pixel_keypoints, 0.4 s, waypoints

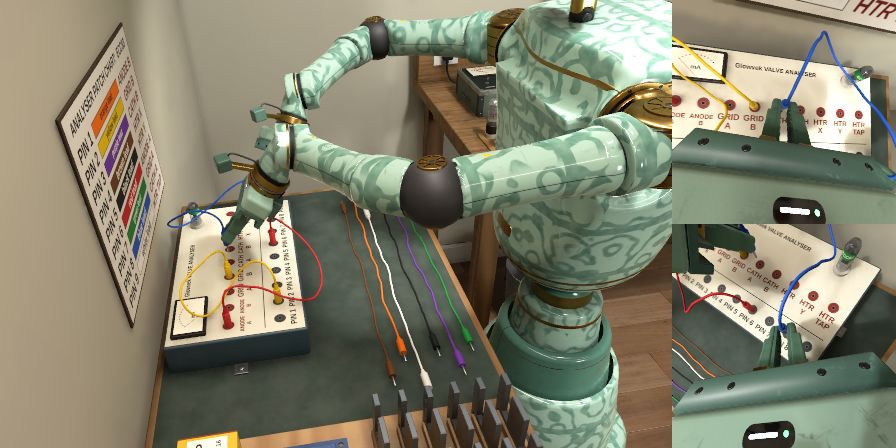R -133 -67 1128, -32 95 6, -80 -30 51, 10. L -192 17 1013, -57 68 47, -2 -58 81, 10. Base. Camera 699, -6 -82 -56

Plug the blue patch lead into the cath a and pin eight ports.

R453371506439458508431454503 L429451508397516503394526511 B500500500
